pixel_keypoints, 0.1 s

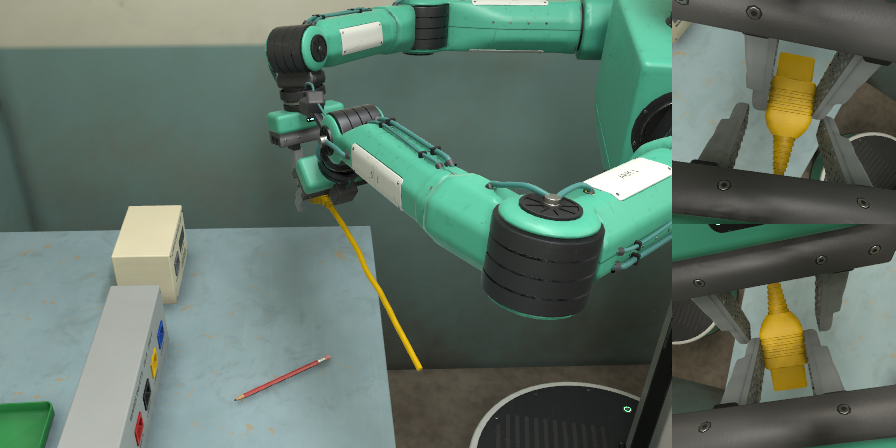R -32 -64 1217, 13 94 33, -91 24 -34, 33. L -23 -41 1208, -23 37 90, 91 -25 34, 58. Camera 1709, 0 -82 -57

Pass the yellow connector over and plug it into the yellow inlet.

R468326500485435495474440505 L502409500505452499464468502
